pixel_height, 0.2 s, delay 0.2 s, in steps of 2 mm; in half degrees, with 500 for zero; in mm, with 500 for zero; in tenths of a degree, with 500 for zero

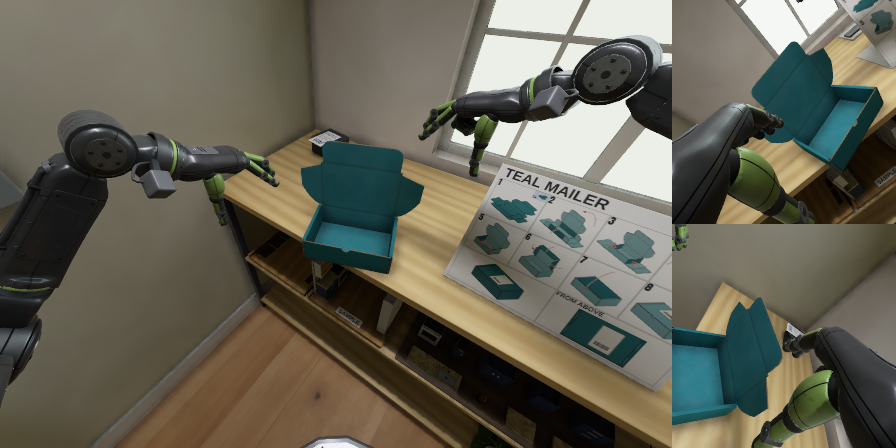R 212 247 450, -17 96 20, -63 -27 73, 96, tips 15 -12 123, 23 105 125, 6 106 125, -9 40 67, -21 39 60. L -164 314 390, 19 96 18, -69 26 -67, 96, tips 15 12 123, 21 -106 124, 4 -106 125, -12 -107 122, -27 -101 104. Base. Camera 1440, 0 70 72, 100 0 0

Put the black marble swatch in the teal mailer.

R449150596t501501500i500501500m500499500r500500500l500500500 L249198563500500500500t500500500i500500499m500500500r500500500l499497498 B484388586
